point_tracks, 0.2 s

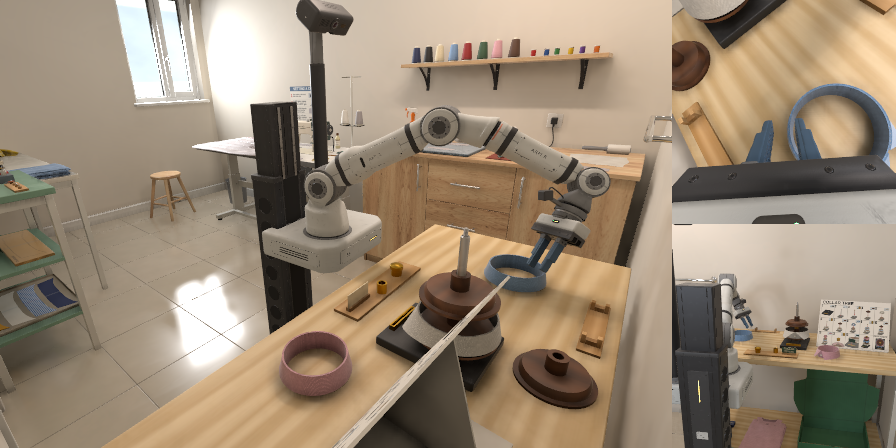R 488 97 882, -50 86 4, -28 -21 94, 26. Base. Camera 500, -3 -93 -36
0: (563.8, 220.1, 0.877)
1: (545.4, 266.1, 0.860)
2: (530.0, 260.1, 0.904)
base: (0.000, 0.000, 0.000)

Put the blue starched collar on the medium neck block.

0: (563.0, 224.7, 0.881)
1: (544.6, 270.6, 0.864)
2: (529.3, 264.4, 0.908)
